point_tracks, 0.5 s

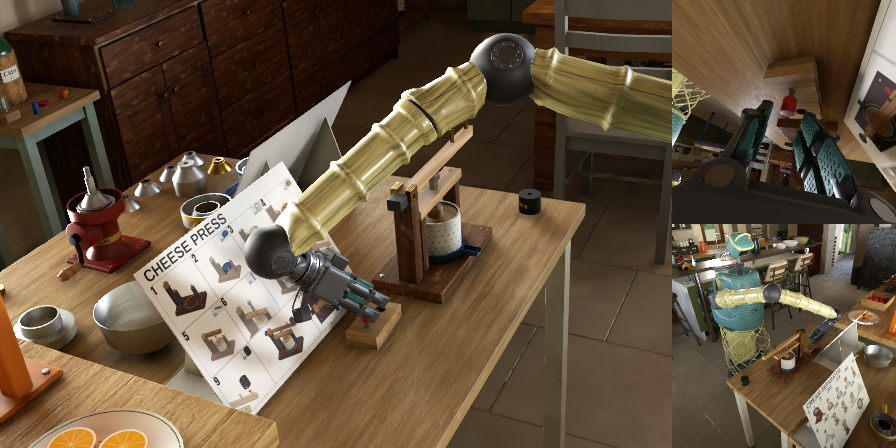R 54 134 1491, 68 39 62, -50 -37 78, 39. Camera 1681, -11 -87 -48
0: (318.5, 275.4, 1.416)
1: (374.7, 306.8, 1.467)
2: (356.9, 291.9, 1.514)

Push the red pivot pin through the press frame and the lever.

0: (319.2, 278.5, 1.419)
1: (370.4, 305.7, 1.483)
2: (362.0, 298.7, 1.504)
